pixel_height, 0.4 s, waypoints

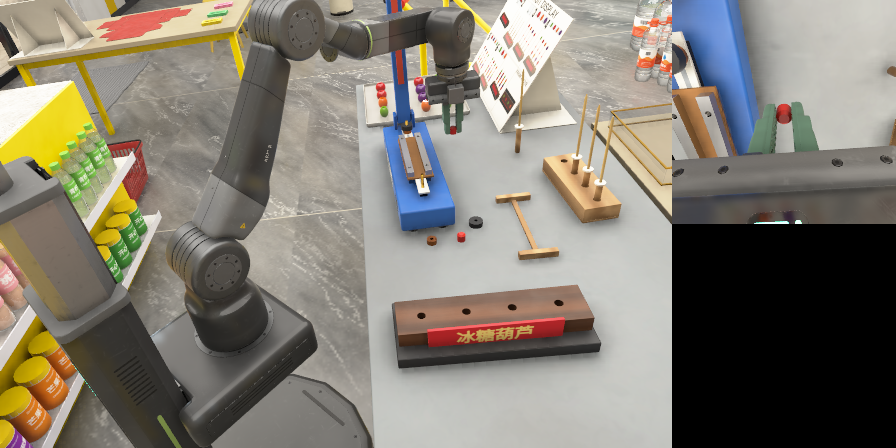R 186 564 1059, 0 100 0, 100 0 2, 15. Base. Camera 664, -9 60 79, 99 15 0

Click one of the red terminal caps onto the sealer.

R416105144500500500485 B500500500
